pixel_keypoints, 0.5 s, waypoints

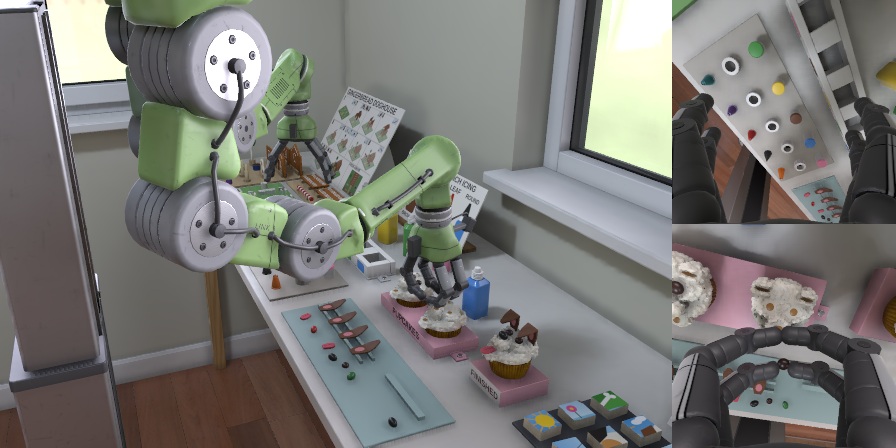R 173 133 1135, 7 91 40, 57 29 -77, 0, tips 18 -8 130, 18 5 130, -18 11 131, -18 -13 131. L -89 -117 1563, 2 93 37, 99 4 -15, 126, tips 18 74 147, 18 -74 147, -18 -74 147, -18 74 147. Base. Camera 639, -2 -93 -37

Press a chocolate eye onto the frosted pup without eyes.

R611508535604594533615597539t500501499i500497499m500497498r500504498 L460353500492427500433425500 B500500500
